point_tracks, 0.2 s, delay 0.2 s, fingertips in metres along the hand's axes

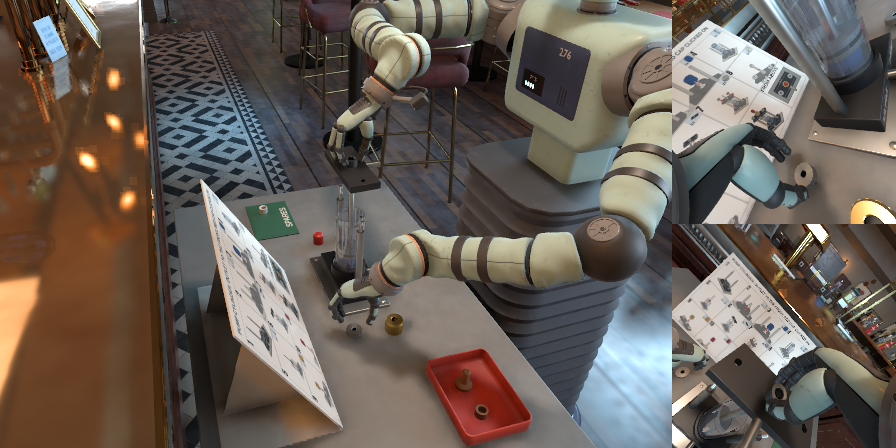R 30 -124 970, -1 83 56, -95 17 -26, 17, tips 13 25 104, 20 54 105, 5 55 105. L 37 179 987, -1 83 56, 98 13 -17, 41, tips 12 -12 104, 20 -66 105, 6 -66 106. Base. Camera 750, 1 -83 -56
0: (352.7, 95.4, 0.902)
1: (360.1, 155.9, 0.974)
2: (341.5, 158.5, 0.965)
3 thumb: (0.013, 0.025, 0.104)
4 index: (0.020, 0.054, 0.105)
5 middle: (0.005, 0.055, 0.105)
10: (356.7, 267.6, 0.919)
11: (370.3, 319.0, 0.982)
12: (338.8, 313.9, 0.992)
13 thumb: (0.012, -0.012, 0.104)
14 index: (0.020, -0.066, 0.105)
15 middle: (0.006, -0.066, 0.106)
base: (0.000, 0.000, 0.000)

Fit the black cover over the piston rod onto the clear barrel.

0: (352.8, 98.1, 0.905)
1: (356.5, 158.7, 0.975)
2: (345.4, 160.3, 0.969)
3 thumb: (0.014, 0.035, 0.101)
4 index: (0.019, 0.050, 0.104)
5 middle: (0.005, 0.049, 0.103)
10: (356.9, 267.6, 0.919)
11: (370.4, 319.0, 0.981)
12: (338.9, 314.0, 0.992)
13 thumb: (0.013, -0.012, 0.104)
